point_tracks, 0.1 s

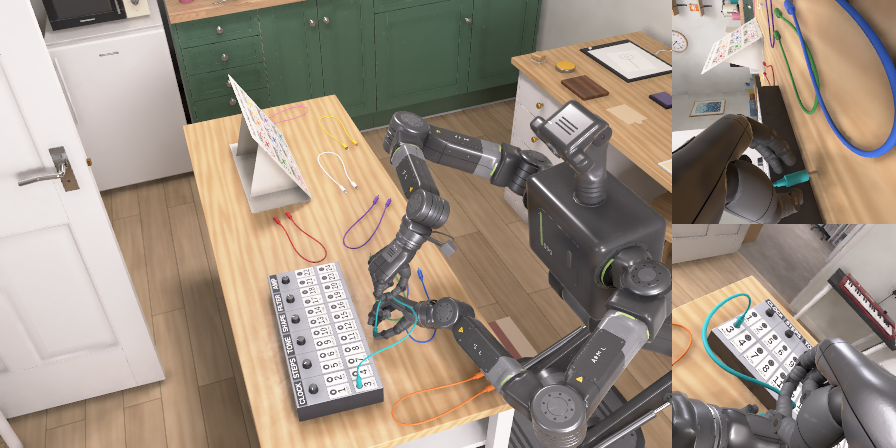R 122 164 1446, 7 77 63, -88 35 -33, 0, tips 18 41 106, 20 49 106, 7 45 63, -10 43 56, -22 42 51. L 98 248 1549, -72 60 35, 23 68 -70, 24, tips 15 -27 124, 24 -66 125, 6 -66 125, -10 -40 66, -21 -39 59. Base. Camera 1213, -6 -77 -63
0: (389.1, 256.9, 1.370)
1: (393.6, 295.2, 1.449)
2: (386.0, 298.7, 1.442)
3: (0.018, 0.041, 0.106)
4: (0.020, 0.049, 0.106)
5: (0.007, 0.045, 0.063)
6: (-0.010, 0.043, 0.056)
7: (-0.022, 0.042, 0.051)
10: (414.8, 299.0, 1.507)
11: (378.8, 334.7, 1.533)
12: (373.7, 320.0, 1.564)
13: (0.015, -0.027, 0.124)
14: (0.024, -0.066, 0.125)
15: (0.006, -0.066, 0.125)
16: (-0.010, -0.040, 0.066)
17: (-0.021, -0.039, 0.059)
base: (0.000, 0.000, 0.000)

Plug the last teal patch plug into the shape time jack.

0: (389.0, 256.8, 1.370)
1: (393.5, 295.2, 1.449)
2: (385.9, 298.7, 1.443)
3: (0.021, 0.061, 0.091)
4: (0.024, 0.032, 0.093)
6: (-0.011, 0.043, 0.056)
7: (-0.021, 0.041, 0.051)
10: (414.1, 298.7, 1.507)
11: (378.1, 334.3, 1.533)
12: (373.1, 319.7, 1.564)
14: (0.023, -0.067, 0.125)
15: (0.006, -0.067, 0.126)
16: (-0.010, -0.040, 0.065)
